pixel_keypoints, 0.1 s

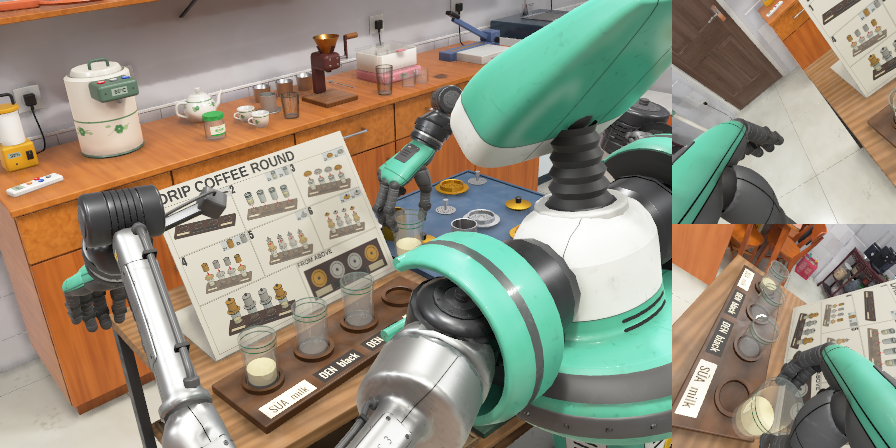R 127 -9 1218, 8 90 44, -87 27 -41, 48, tips 15 14 124, 24 78 126, 6 76 125, -10 43 56, -22 41 51. L -236 131 788, 7 90 44, 62 30 -72, 96, tips 15 12 123, 21 -106 124, 4 -106 125, -13 -107 122, -28 -104 102. Base. Camera 685, -7 -90 -43

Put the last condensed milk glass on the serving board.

R559424484573511483550525486t501519497i499489499m500492498r500500500l500500500 L276530500 B500500500
